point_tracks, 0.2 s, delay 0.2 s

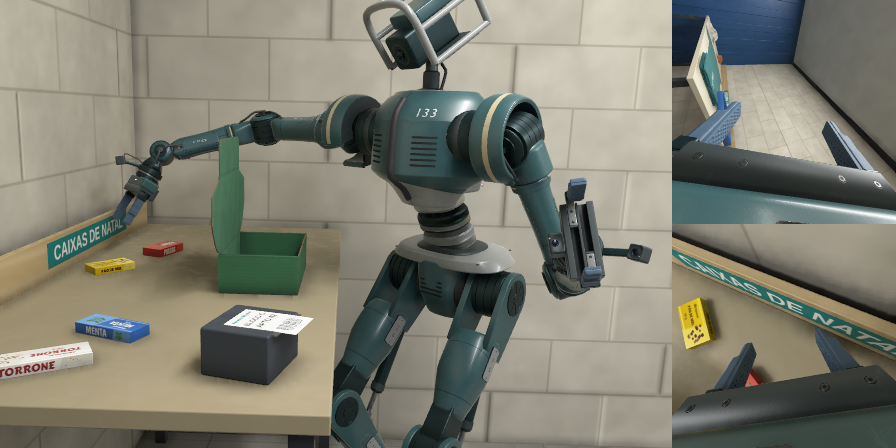R -583 -18 1671, -47 86 -19, -60 -15 79, 80. L 330 4 811, -31 -24 -92, -5 -96 27, 110. Base. Camera 388, 2 -98 -18
0: (144.6, 179.1, 1.693)
1: (127.6, 219.1, 1.631)
2: (115.9, 214.0, 1.710)
10: (579.0, 245.1, 0.922)
11: (576.3, 180.1, 0.829)
12: (591.8, 274.6, 0.794)
base: (0.000, 0.000, 0.000)

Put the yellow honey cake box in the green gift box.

0: (144.6, 179.0, 1.693)
1: (127.6, 219.1, 1.631)
2: (115.8, 213.9, 1.710)
10: (579.0, 245.0, 0.922)
11: (576.3, 180.1, 0.829)
12: (591.8, 274.5, 0.794)
base: (-0.001, -0.012, 0.017)
